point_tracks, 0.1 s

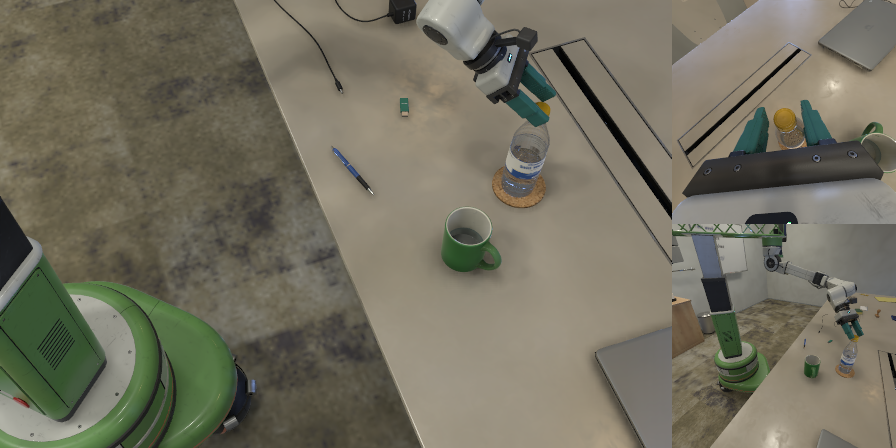R 337 -194 1307, 74 55 38, -33 80 -51, 47. Camera 1233, -1 -54 -84
0: (491.5, 58.6, 1.262)
1: (544.4, 90.0, 1.324)
2: (536.4, 119.4, 1.291)

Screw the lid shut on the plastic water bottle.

0: (490.5, 71.9, 1.245)
1: (538.7, 88.5, 1.324)
2: (543.5, 119.7, 1.288)
